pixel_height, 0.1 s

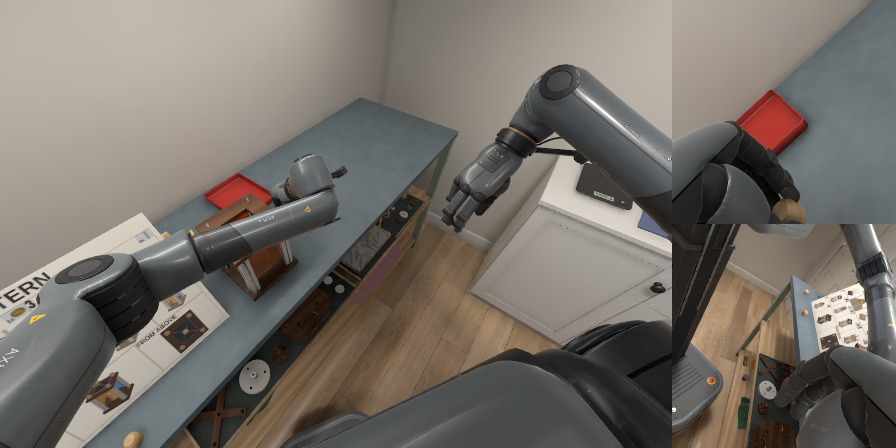R 263 397 361, -1 100 -1, -86 -1 -50, 54, tips 17 11 123, 27 82 125, 6 82 125, -13 40 67. L -110 527 491, 0 100 0, 71 0 -70, 15, tips 17 -29 123, 25 -59 124, 6 -63 124, -13 -42 58. Base. Camera 641, 0 76 65, 100 0 0

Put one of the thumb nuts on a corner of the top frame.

R467215244500500500501t500500500i500500500m500499500r500500500 L288193176500501500485t502482495i499509497m500510496r500499499
